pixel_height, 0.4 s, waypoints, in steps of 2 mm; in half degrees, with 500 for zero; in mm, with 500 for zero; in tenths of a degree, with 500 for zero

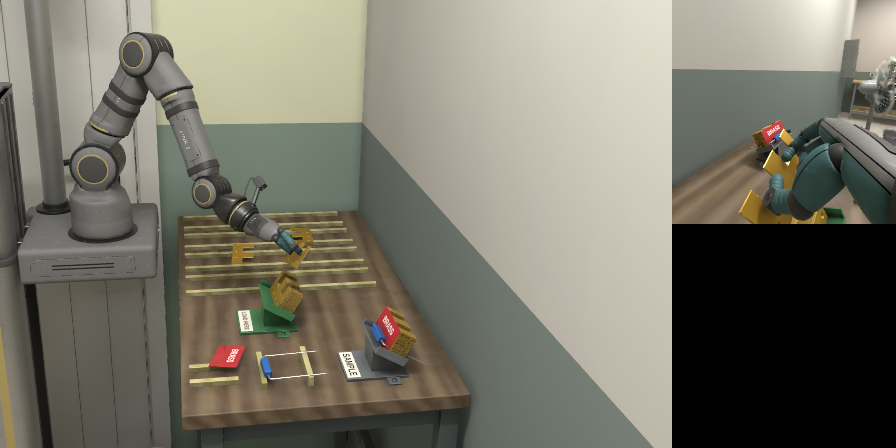R -53 625 1480, 74 67 12, 33 -19 -93, 10, tips 13 23 91, 15 54 92, 5 38 52. Base. Camera 1626, 1 36 93, 100 -3 0

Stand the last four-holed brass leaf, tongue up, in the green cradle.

R288265487522516489490t500506498i501494497m500500500 B500500500
